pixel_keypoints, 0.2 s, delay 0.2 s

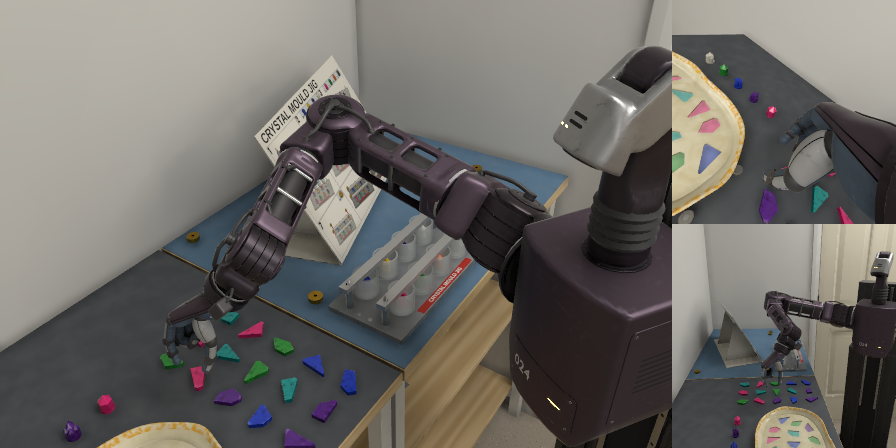R -206 196 890, -4 95 31, -93 -15 33, 22, tips 13 15 104, 13 64 105, 5 37 62, -8 34 56, -17 33 50. Base. Camera 759, -6 -82 -57

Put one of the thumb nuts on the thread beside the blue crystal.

R346533588347649576328632587t500500500i500500500m500500499r500499500l500500500 B500500500
